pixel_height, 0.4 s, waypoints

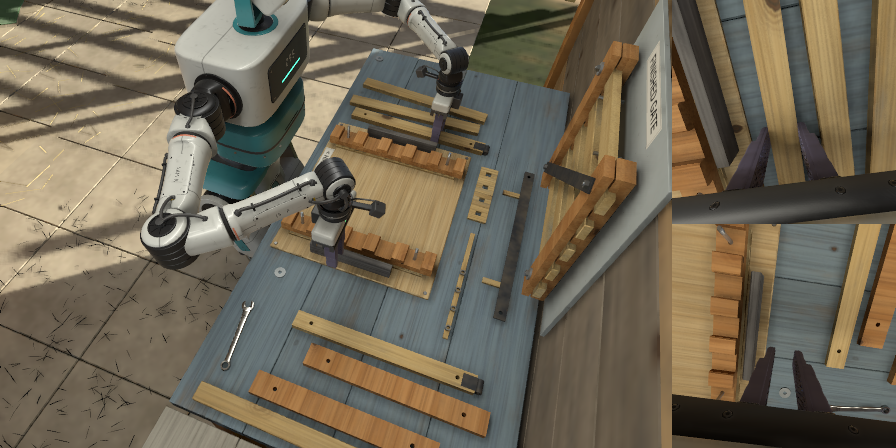R 0 894 557, 0 100 0, -37 0 -93, 26. L 312 1007 1064, 0 100 -1, 40 0 92, 39. Base. Camera 1023, 0 81 58, 100 0 0

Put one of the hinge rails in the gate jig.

R334255129 L437129033500498500489 B500500500
